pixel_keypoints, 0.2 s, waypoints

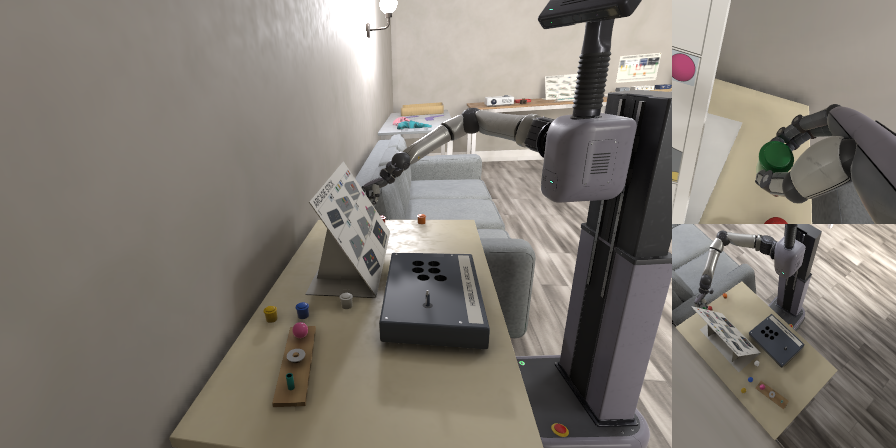R 115 -68 1406, -18 98 -10, -88 -11 47, 23, tips 13 20 104, 20 55 105, 6 57 105, -9 35 48. Base. Camera 553, -9 -92 -37

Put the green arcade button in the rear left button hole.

R552416463549465466542464461t501514496i499493498m500494498r500501499 B500500500
